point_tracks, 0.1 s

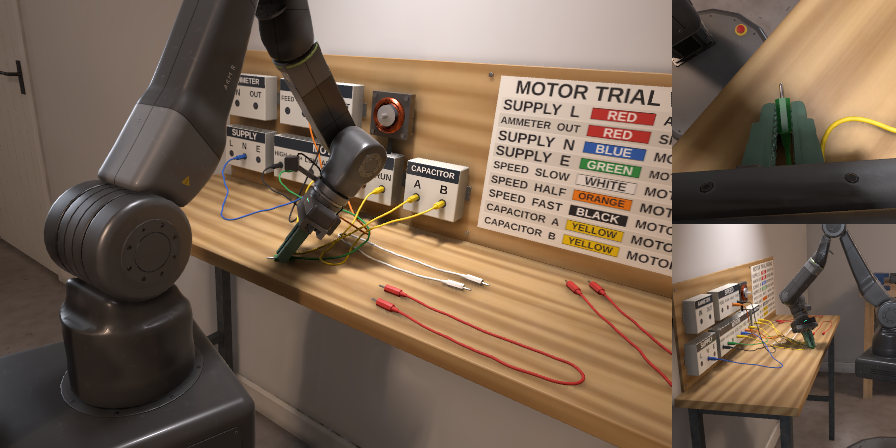R -94 53 867, -60 77 21, -12 -35 93, 11. Base. Camera 1187, 5 -94 -34
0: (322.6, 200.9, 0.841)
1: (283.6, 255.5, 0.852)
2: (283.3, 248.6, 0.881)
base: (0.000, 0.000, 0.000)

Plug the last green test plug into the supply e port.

0: (323.5, 192.7, 0.836)
1: (284.0, 246.2, 0.853)
2: (284.0, 241.9, 0.872)
